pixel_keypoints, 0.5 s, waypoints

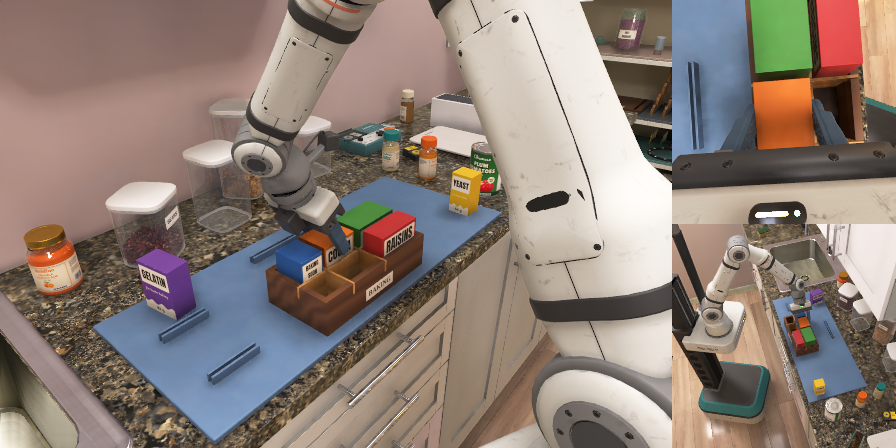R -15 24 801, 35 57 74, 75 31 -59, 56. Camera 503, -2 -88 -48

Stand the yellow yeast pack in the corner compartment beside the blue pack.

R460455504470511509512538498
